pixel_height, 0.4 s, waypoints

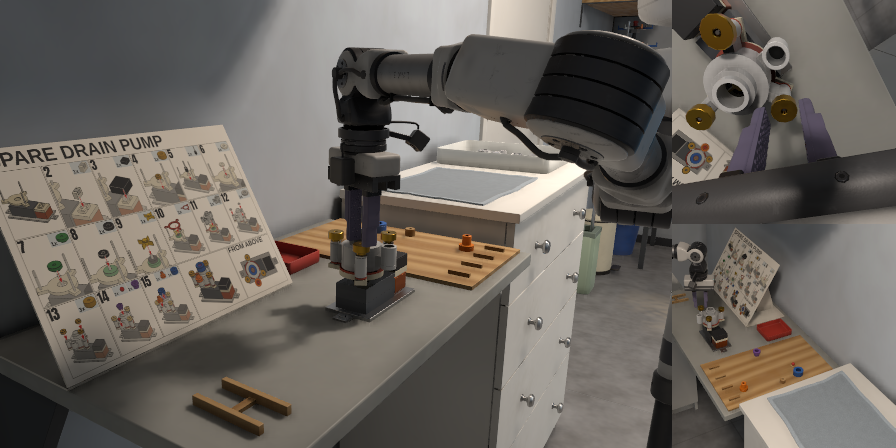R 38 231 815, 0 100 0, 54 0 -84, 28. Base. Camera 363, 0 26 97, 100 -1 0

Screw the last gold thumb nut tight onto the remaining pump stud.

R360236128501387500500
